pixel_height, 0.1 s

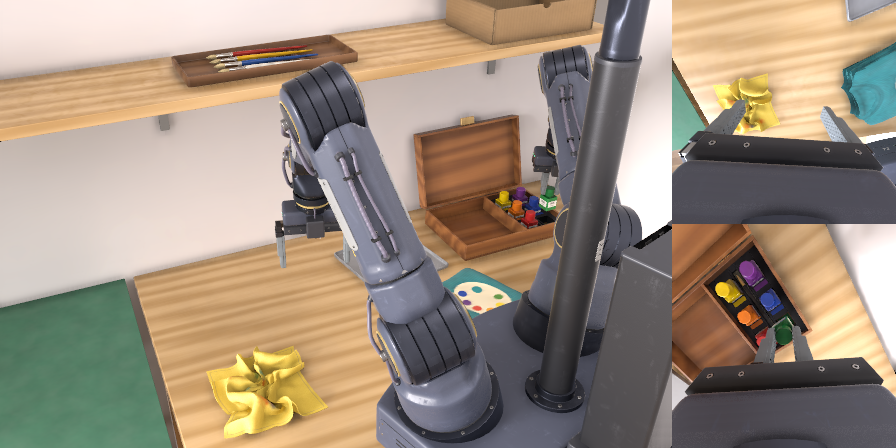R 529 841 1561, 2 97 23, 99 0 -10, 23. L -55 730 1098, -1 100 7, 99 0 12, 110. Base. Camera 962, -1 51 86, 100 2 0

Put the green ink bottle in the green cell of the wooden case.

R549197095501501499496 L314257232 B500500500
